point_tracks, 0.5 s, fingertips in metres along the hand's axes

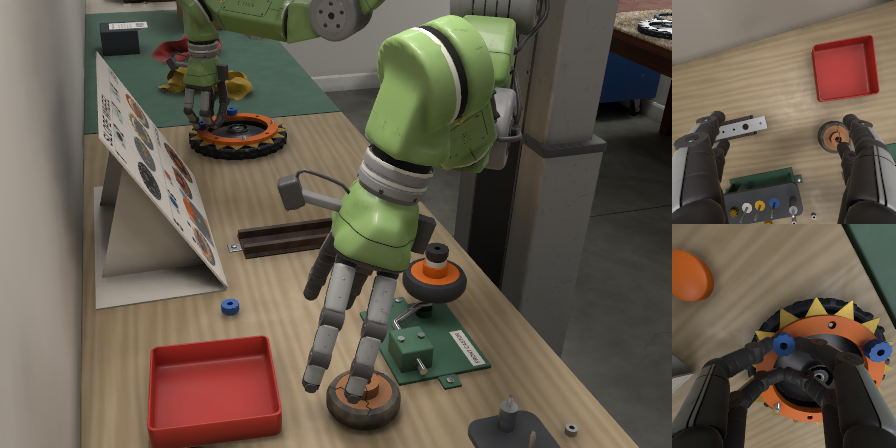R -276 -218 1565, -1 88 48, 37 -44 82, 19, tips 18 -17 146, 18 17 146, -18 5 141, -18 -6 141. L -4 100 666, -32 87 38, -3 -41 91, 126, tips 18 74 147, 18 -74 147, -18 -74 147, -18 74 147. Base. Camera 1438, 1 -88 -48
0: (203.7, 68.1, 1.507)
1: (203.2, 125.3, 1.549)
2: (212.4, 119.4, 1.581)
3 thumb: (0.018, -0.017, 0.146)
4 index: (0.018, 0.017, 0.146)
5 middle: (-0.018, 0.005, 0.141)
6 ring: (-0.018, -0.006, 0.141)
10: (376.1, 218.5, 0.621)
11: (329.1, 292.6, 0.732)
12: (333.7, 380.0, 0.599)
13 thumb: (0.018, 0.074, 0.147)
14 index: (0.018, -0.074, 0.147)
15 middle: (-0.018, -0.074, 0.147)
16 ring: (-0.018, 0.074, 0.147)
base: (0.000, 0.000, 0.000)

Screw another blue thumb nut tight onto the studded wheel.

0: (196.0, 69.2, 1.498)
1: (194.6, 123.9, 1.554)
2: (205.9, 123.6, 1.557)
3 thumb: (0.018, 0.004, 0.136)
4 index: (0.018, -0.012, 0.131)
5 middle: (-0.018, -0.011, 0.133)
6 ring: (-0.018, 0.010, 0.133)
10: (376.0, 218.6, 0.620)
11: (329.1, 292.7, 0.732)
12: (333.7, 380.1, 0.599)
